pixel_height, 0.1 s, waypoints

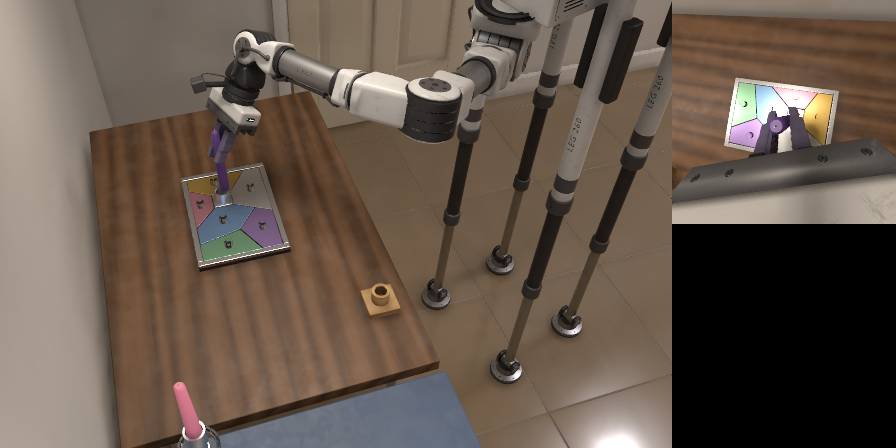R -238 880 1023, -39 87 -31, -61 1 80, 16. Base. Camera 1030, 0 73 69, 100 0 0

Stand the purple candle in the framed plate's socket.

R212152148500503500484 B500500500
